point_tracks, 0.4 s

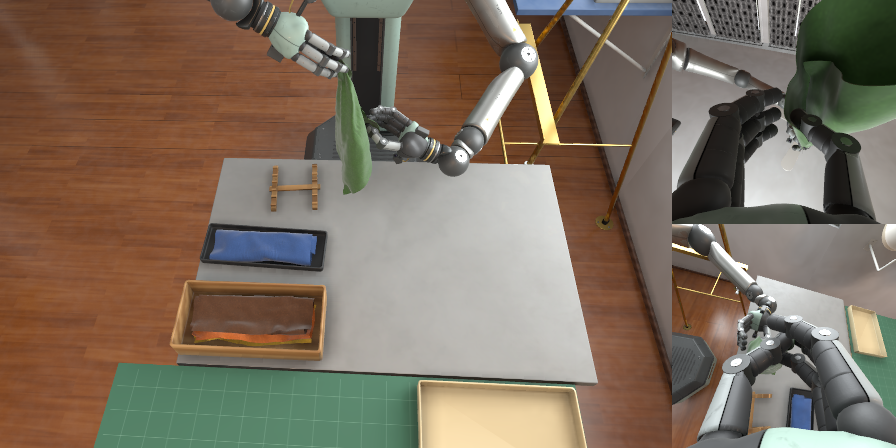R 5 -323 997, 84 38 38, 7 62 -78, 0, tips 0 0 143, 23 -8 143, 0 12 151, -23 -5 143. L 85 -244 1205, -91 -37 -20, -22 82 -52, 9, tips 0 16 145, 23 -11 147, 0 -11 147, -23 -13 146. Base. Camera 1870, -4 -54 -84
0: (284.8, 30.5, 0.951)
1: (337.0, 60.5, 1.004)
2: (337.7, 64.2, 0.989)
3: (0.000, 0.000, 0.143)
4: (0.023, -0.008, 0.143)
5: (0.000, 0.012, 0.151)
6: (-0.023, -0.005, 0.143)
10: (413.4, 142.3, 1.229)
11: (369.0, 126.6, 1.198)
12: (371.2, 118.0, 1.213)
13: (0.000, 0.016, 0.145)
14: (0.023, -0.011, 0.147)
15: (0.000, -0.011, 0.147)
16: (-0.023, -0.013, 0.146)
base: (0.000, 0.000, 0.000)

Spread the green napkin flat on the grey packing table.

0: (284.8, 30.4, 0.951)
1: (337.0, 60.4, 1.004)
2: (337.8, 64.1, 0.989)
3: (0.000, 0.011, 0.137)
4: (0.023, -0.007, 0.143)
5: (0.000, -0.009, 0.142)
10: (413.1, 142.3, 1.229)
11: (369.0, 125.2, 1.200)
12: (370.6, 119.3, 1.211)
13: (0.000, 0.010, 0.145)
14: (0.023, -0.003, 0.147)
15: (0.000, -0.003, 0.147)
16: (-0.023, -0.007, 0.146)
